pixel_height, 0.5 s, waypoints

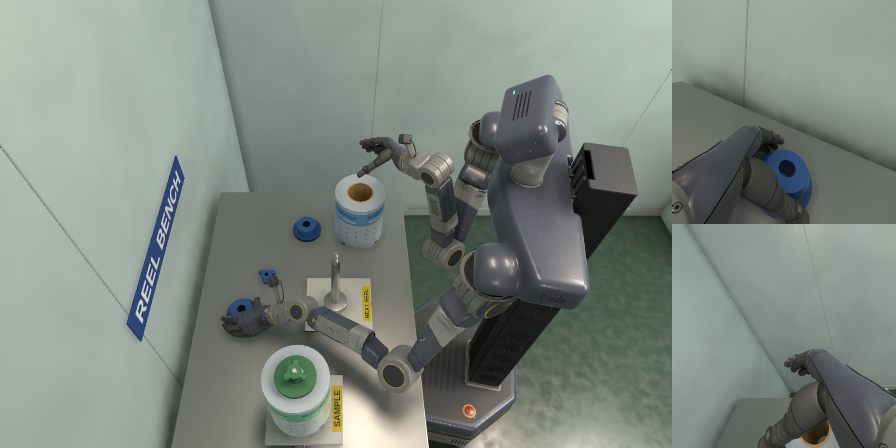R 76 939 947, -85 51 10, 11 0 99, 96, tips 15 -12 123, 21 106 124, 4 106 125, -13 107 122, -28 104 102. L -279 1282 657, -47 65 60, 79 0 62, 96, tips 15 9 124, 21 -103 125, 4 -103 125, -12 -103 122, -28 -102 103. Base. Camera 1311, 0 79 61, 100 0 0

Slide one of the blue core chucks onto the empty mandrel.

R362157373 L241309029500500500488t500492500i500508500m500507500r500507500l500502501
